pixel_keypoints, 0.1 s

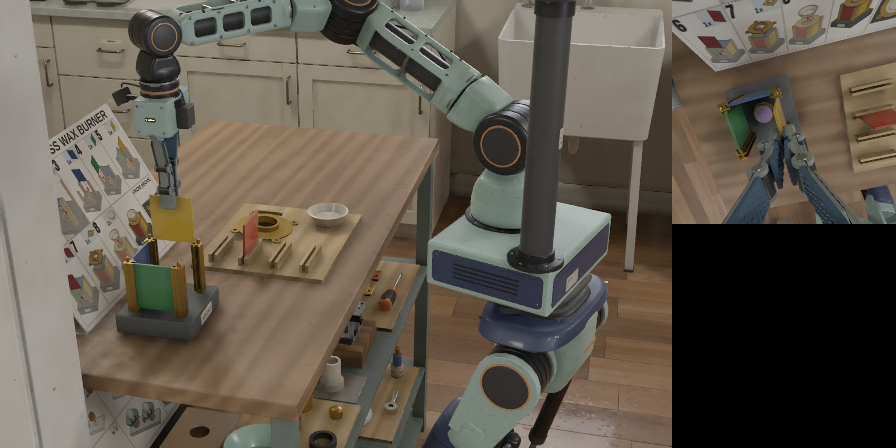R -280 -46 1711, 2 91 42, 24 -41 88, 3. Base. Camera 882, -1 -91 -42

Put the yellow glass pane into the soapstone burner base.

R328362501333465502337459500 B500500500
